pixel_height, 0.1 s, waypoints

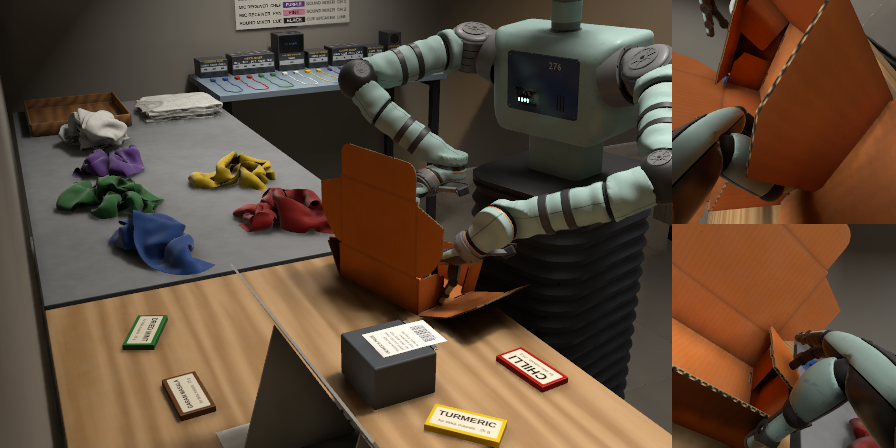R 116 609 1521, -35 88 -34, -80 -46 -37, 81, tips 10 -8 103, 21 112 91, 3 85 107. L 177 670 1304, -27 94 -22, 75 5 -66, 0, tips 12 -22 104, 17 -32 101, 4 -33 102. Base. Camera 686, -1 37 93, 100 2 0

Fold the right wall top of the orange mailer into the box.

R392228072501499499498t503516502i500501499m501499497 L432297014502499500500t506474490i498511493m502514488 B500500500
